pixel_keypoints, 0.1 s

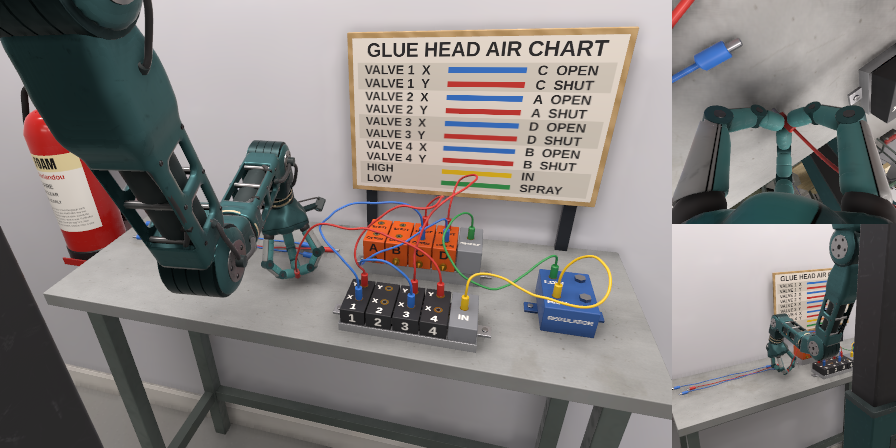R -75 100 897, 22 96 19, 15 16 -98, 8, tips 0 -9 132, 12 7 136, -12 7 136. Base. Camera 534, -5 -87 -48

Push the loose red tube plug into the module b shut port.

R446487500461573496462577504t500498503i488496491m512496491 B500500500
